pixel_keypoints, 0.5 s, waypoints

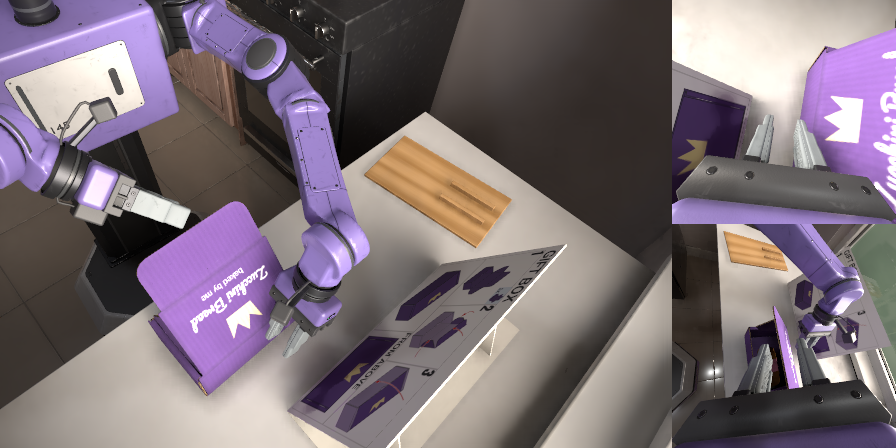R -225 -16 640, 70 33 63, 59 22 -77, 36. L -84 184 744, -40 75 53, -71 -62 34, 30. Base. Camera 828, 7 -56 -83

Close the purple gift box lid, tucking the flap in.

R254426510337470509351479510 L466606501429664501450698500 B500500500
